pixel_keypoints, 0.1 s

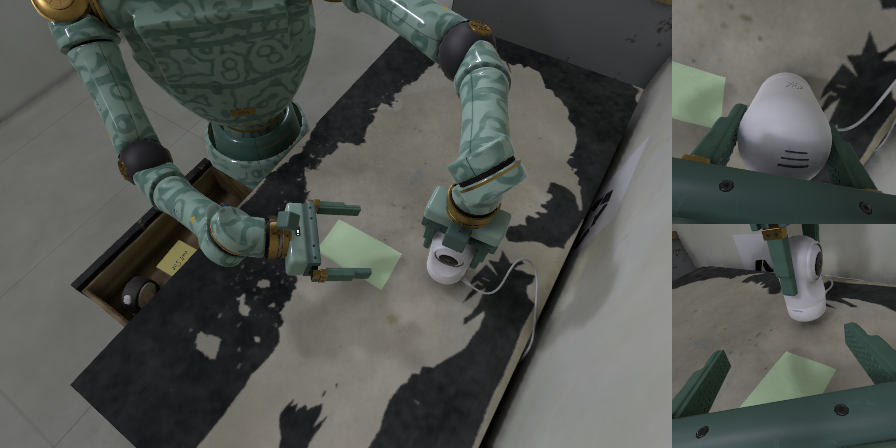R 36 28 702, 96 4 28, 11 85 -52, 110. L 190 42 685, 4 51 86, 88 40 -28, 70. Camera 1464, -4 -51 -86

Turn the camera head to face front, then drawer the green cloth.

R450520500 L603468513613541515568513508
